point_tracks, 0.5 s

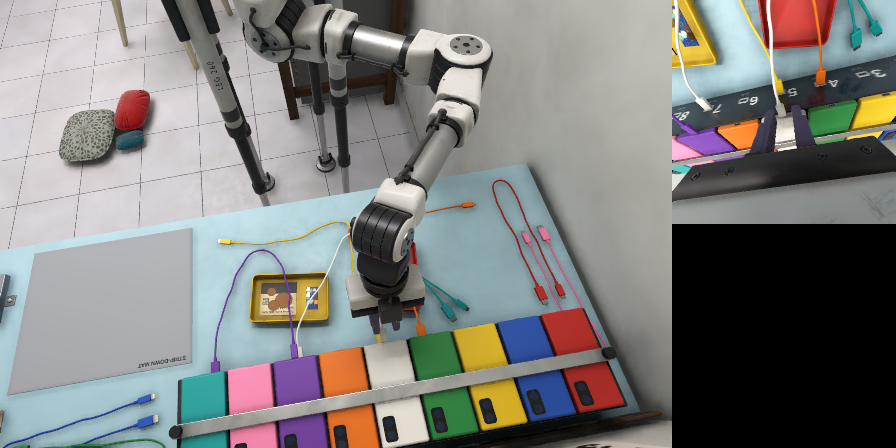R 83 168 654, 10 70 70, 98 -17 3, 23. Base. Camera 795, -5 -44 -90
0: (383.4, 280.3, 0.570)
1: (372.0, 325.2, 0.654)
2: (397.0, 320.6, 0.655)
base: (0.000, 0.000, 0.000)

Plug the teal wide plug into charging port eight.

0: (445.7, 258.3, 0.604)
1: (429.3, 304.4, 0.688)
2: (453.7, 296.1, 0.692)
